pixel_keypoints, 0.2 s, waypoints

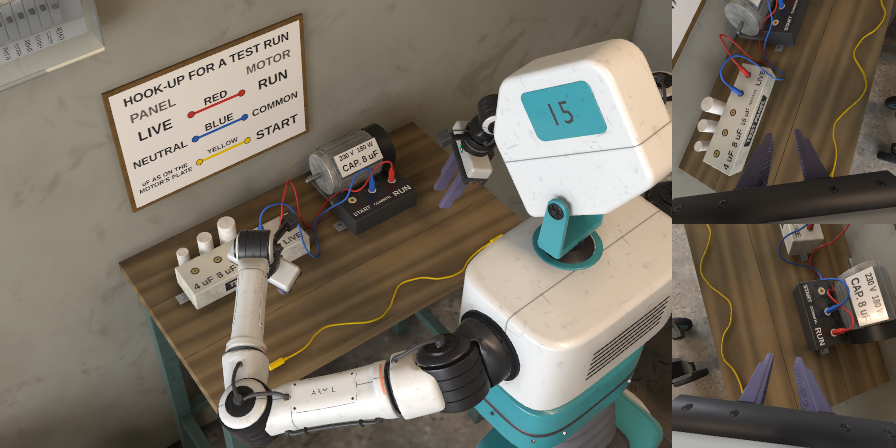R 228 -63 1981, -29 57 77, -17 -82 54, 36. L -122 113 1831, 5 28 96, 87 47 -19, 36. Camera 1545, -2 -67 -74

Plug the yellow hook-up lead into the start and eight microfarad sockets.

R629409494619478496611446496 L435564495452608491429586493
